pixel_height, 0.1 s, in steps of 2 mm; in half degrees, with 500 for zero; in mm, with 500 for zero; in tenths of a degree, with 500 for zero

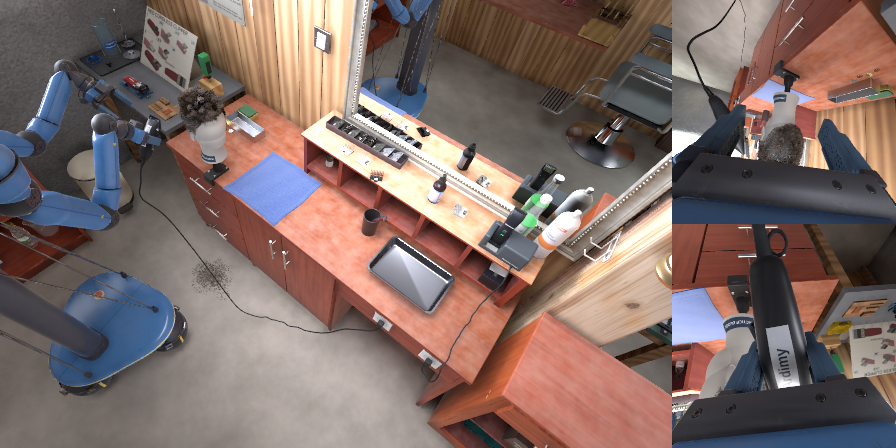R -665 1053 1089, 26 78 57, -88 -5 47, 51. L -825 1049 1245, 74 64 -19, 25 0 97, 94. Base. Camera 2095, 6 83 56, 100 -7 0

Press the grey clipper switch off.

R150144514495465503490 L122114516496509494500 B500500500
